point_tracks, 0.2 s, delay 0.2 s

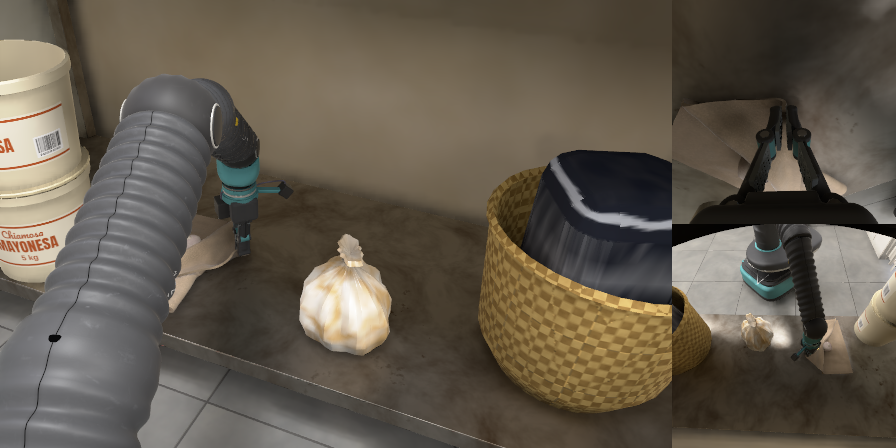R -191 46 1136, -6 79 60, 44 57 -70, 3. Camera 870, 5 -82 -57
0: (239.0, 197.0, 1.064)
1: (239.7, 242.0, 1.144)
2: (243.3, 248.8, 1.128)

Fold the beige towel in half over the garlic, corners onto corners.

0: (235.9, 190.2, 1.057)
1: (236.6, 235.6, 1.138)
2: (240.5, 242.9, 1.120)
